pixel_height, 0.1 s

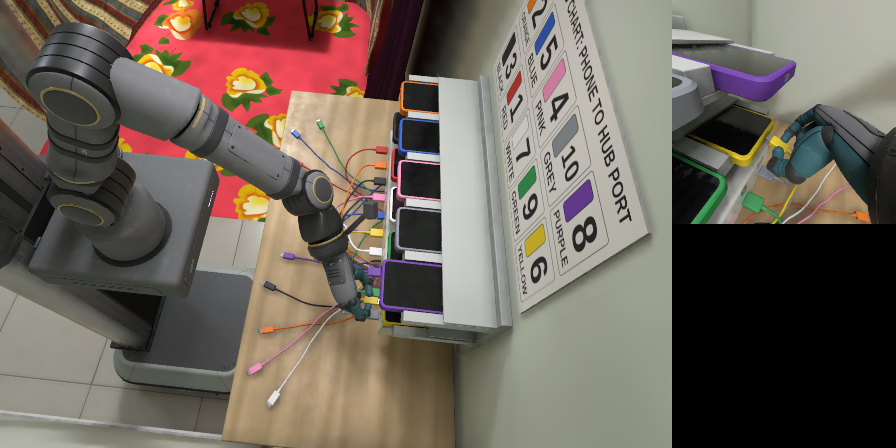R 85 681 207, 58 80 -12, -12 -6 -99, 3, tips 16 27 91, 15 48 92, 5 37 54. Base. Camera 832, 4 89 46, 100 -4 0

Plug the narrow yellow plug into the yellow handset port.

R370302150504493497497t501504498i500497498m500500500 B500500500
